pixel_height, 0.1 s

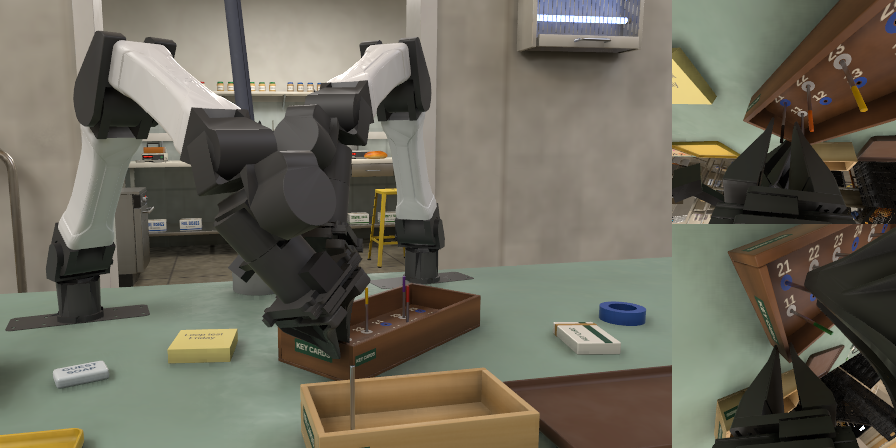R -3 219 624, 61 77 17, 55 -57 61, 15. L -16 203 698, -9 91 -41, 98 0 -21, 26. Camera 262, 0 14 99, 100 1 0

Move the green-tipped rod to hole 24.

R334344043500500500499 L323309061
